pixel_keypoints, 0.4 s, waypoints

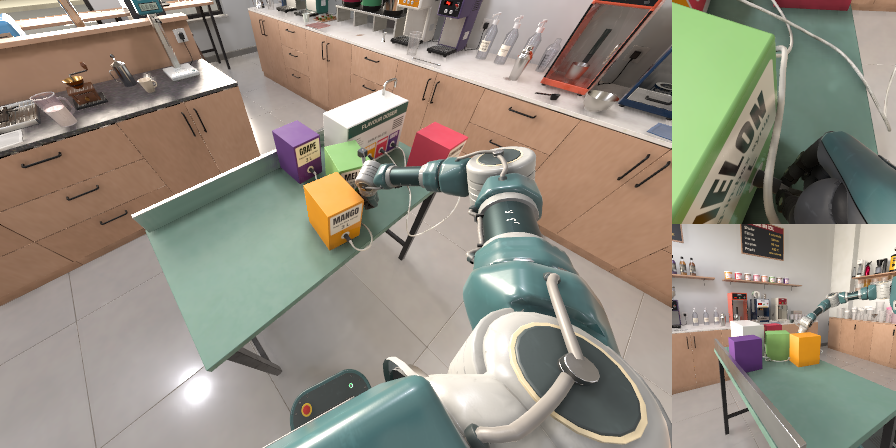R 75 -89 864, -55 31 77, 82 1 58, 0, tips 14 52 120, 14 68 127, 7 45 63, -10 43 56, -22 42 51. Base. Camera 691, 0 -61 -79

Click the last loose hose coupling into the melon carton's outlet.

R541447500517466499521466499t506526482i511449473r500499500l501499501 B501500502
